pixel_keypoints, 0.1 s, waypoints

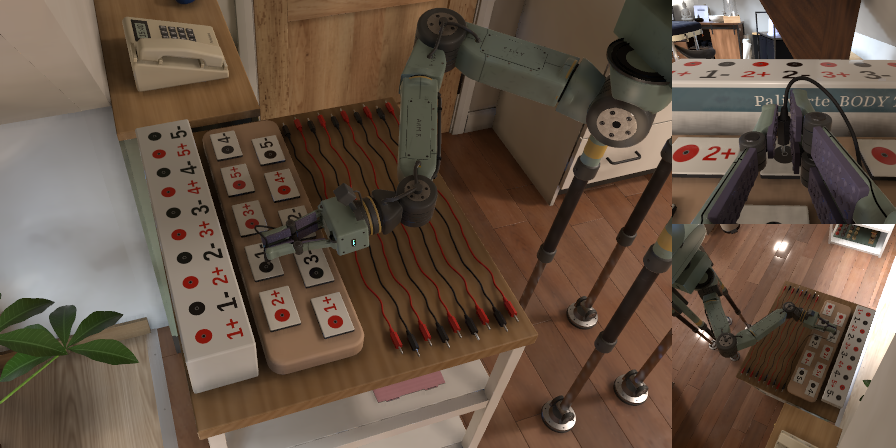R -99 36 1072, -94 30 -15, -33 -72 62, 10. Base. Camera 920, 4 -66 -75

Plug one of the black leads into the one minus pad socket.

R507499501439540504436526499 B500500500
